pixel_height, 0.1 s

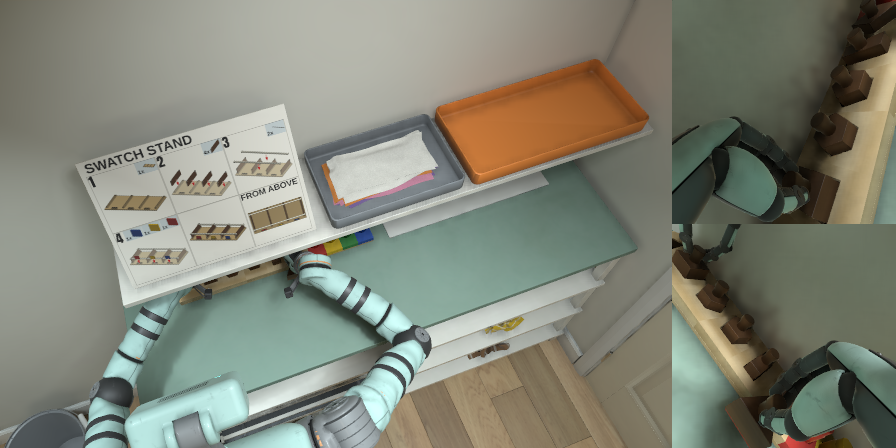R -172 1364 712, -7 99 11, -52 -13 84, 12, tips 13 27 105, 18 52 105, 3 51 106. L -415 1387 715, -1 99 12, -18 12 -98, 11, tips 14 -26 104, 17 -51 105, 4 -49 105. Base. Camera 1449, -3 85 53, 100 4 0

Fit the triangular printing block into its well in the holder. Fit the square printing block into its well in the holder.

R292266085500500500488t500512497i500494498m501495498 L206271059500500500489t500485495i500509497m500505497 B500500500
